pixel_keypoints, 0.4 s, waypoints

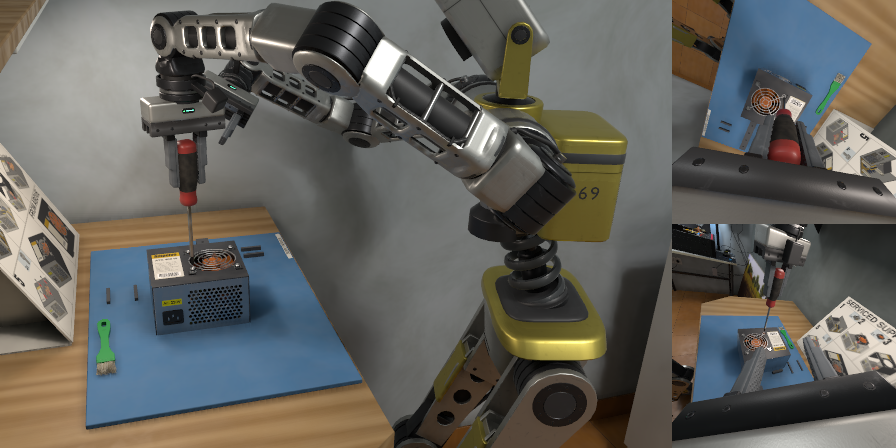R -227 -170 1246, -20 67 -72, -87 -46 -19, 52. L -224 -71 1052, -2 92 40, -86 18 -47, 29. Base. Camera 612, 2 -92 -40

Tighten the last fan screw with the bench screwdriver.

R393303500391371500354342500 L346311500339432503363426498 B500500500
